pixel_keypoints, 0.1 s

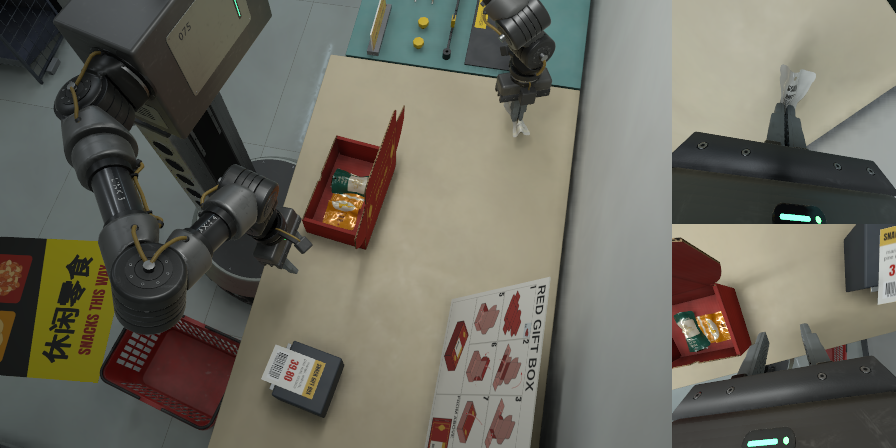R -82 68 1213, 32 45 83, -33 88 -35, 45. L 430 -259 1395, 11 55 83, 99 -14 -4, 2. Base. Camera 1288, -9 -39 -91

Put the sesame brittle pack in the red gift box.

R436509500465527500454569500 L686279500681334500675336500
